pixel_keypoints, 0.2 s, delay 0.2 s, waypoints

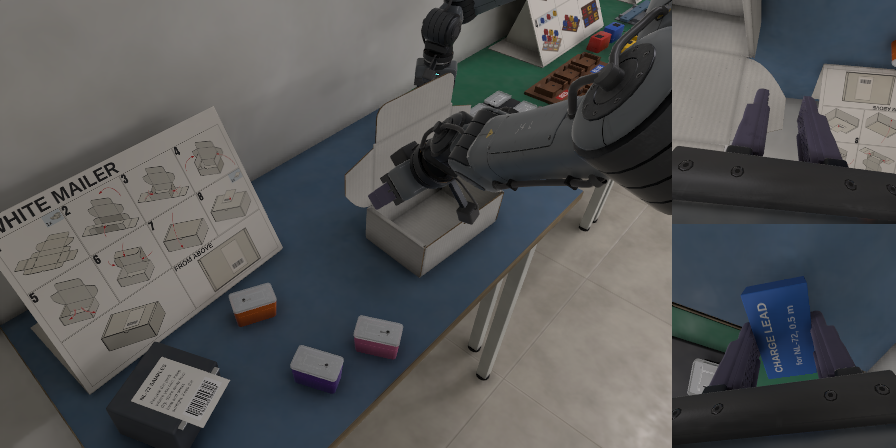R 236 -287 1340, 0 73 68, -99 -12 12, 49. L 83 -48 884, -41 26 87, -76 43 -49, 30. Base. Camera 1563, 0 -73 -68

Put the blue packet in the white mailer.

R601241482607312484582308483 L588416500538464500559446500 B500500500
